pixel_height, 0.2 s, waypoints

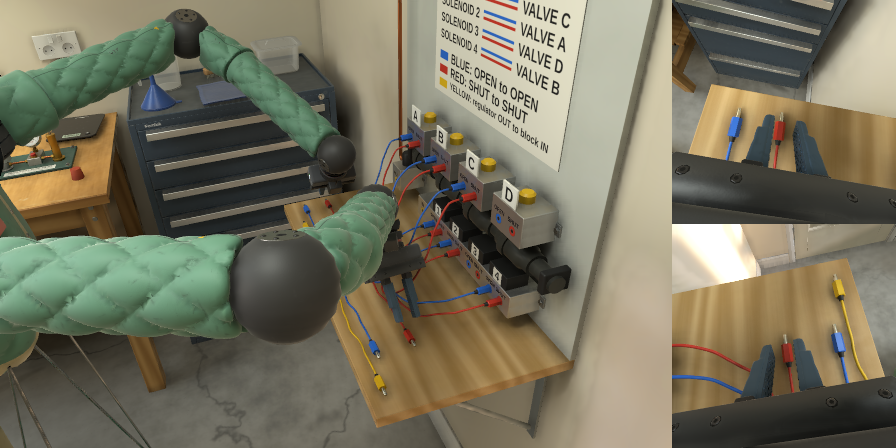R 83 701 768, 22 76 -60, -94 0 -34, 23. L -70 700 1262, -16 77 62, 97 1 25, 23. Base. Camera 757, -4 54 84, 100 7 0

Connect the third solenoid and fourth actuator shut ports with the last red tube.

R406318042500505500500 L328193043500496499500 B500500500
